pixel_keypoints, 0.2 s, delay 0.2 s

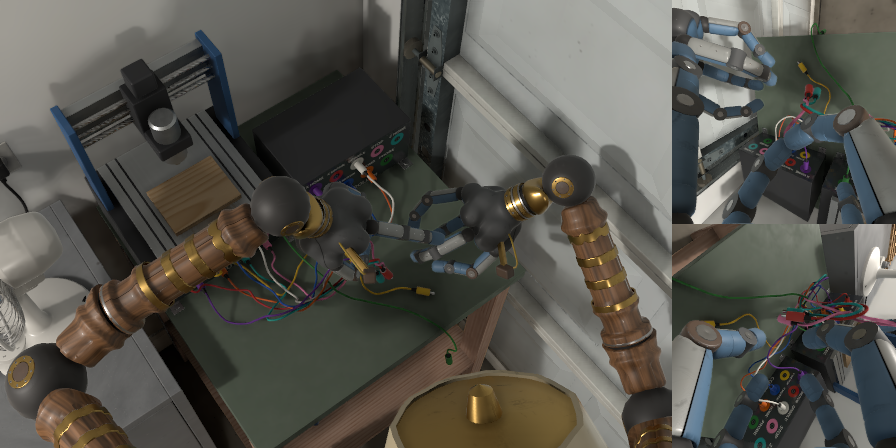R 166 37 1451, -72 38 58, -52 -85 -10, 62, tips 0 -41 179, 41 0 179, 0 41 179, -40 0 179. L 52 22 1350, 45 17 88, -8 99 -14, 0, tips 0 14 162, 123 0 175, 0 -2 162, -116 0 177. Base. Camera 2301, -3 -50 -87

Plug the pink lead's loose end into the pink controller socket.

R646492500604560500578499500t500501499i500500500m500501500r500500500 L498501500t500493495i506500495m500510492r500500500 B500500500
